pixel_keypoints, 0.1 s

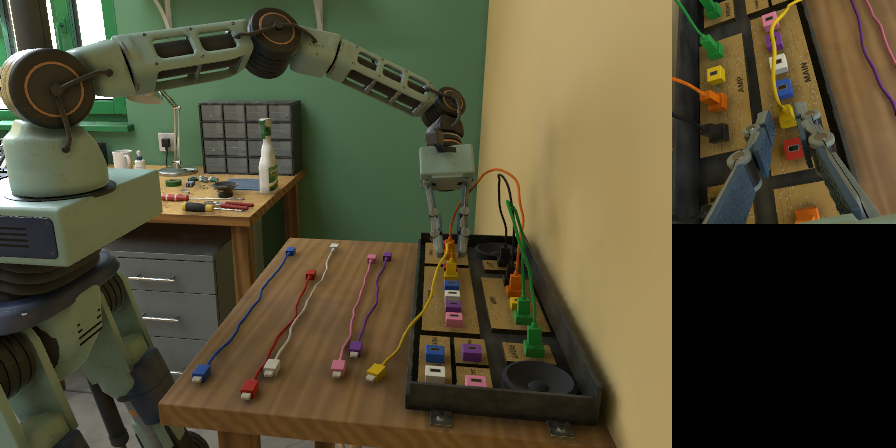R 197 34 948, -3 91 -41, -99 3 15, 24. Base. Camera 384, -1 -96 -29

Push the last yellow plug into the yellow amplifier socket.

R598422503622509503597515501 B500500500
